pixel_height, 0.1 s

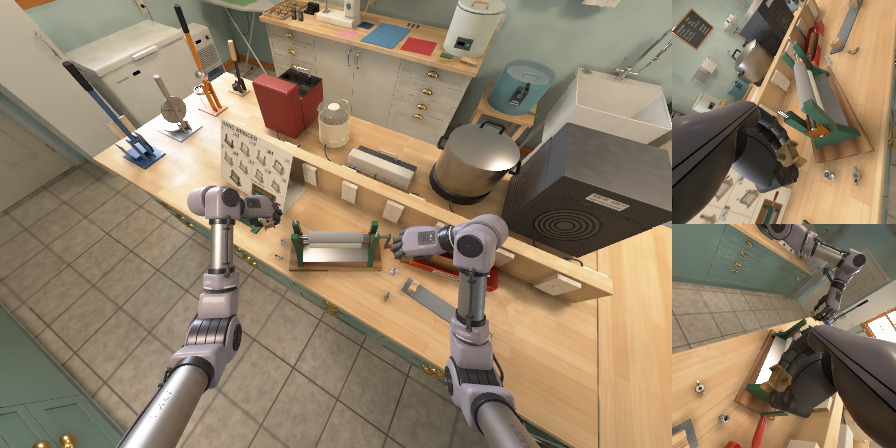R 207 613 248, -1 98 17, -100 -3 8, 30, tips 16 24 124, 22 69 125, 5 69 125, -13 67 122, -32 64 110. L -231 656 383, -6 99 15, -94 0 -35, 30, tips 15 -25 124, 23 -70 125, 5 -70 125, -13 -69 122, -32 -66 109. Base. Head 0 60. Camera 902, 0 87 50, 100 0 0

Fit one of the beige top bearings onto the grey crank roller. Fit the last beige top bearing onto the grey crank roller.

R395239291500501500485t501509498i500495499m500497499r500499500l500500500 L276221266499518499485t501493499i500505499m500503499r500501500l500500500 B500500500
